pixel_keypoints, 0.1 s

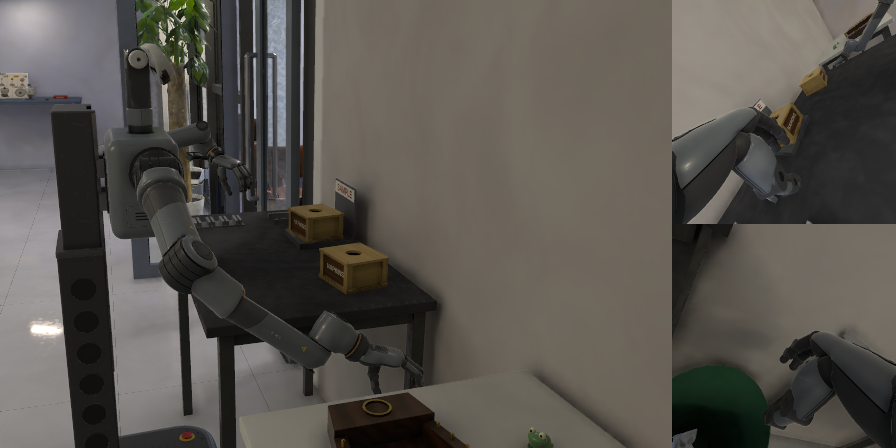R 140 378 1499, 27 92 27, 96 -28 -1, 70, tips 17 4 124, 27 90 125, 6 90 125, -16 90 121. L -348 -120 2275, 27 96 8, -82 19 54, 46, tips 17 -16 124, 26 -78 125, 6 -78 125, -15 -78 121. Base. Camera 1460, 2 -96 -26

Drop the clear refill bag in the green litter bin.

R539663489535740489570724489t500500500i500500500m500500500r500500500 L389396499t500500500i500500500m500500500r500500500 B500500500
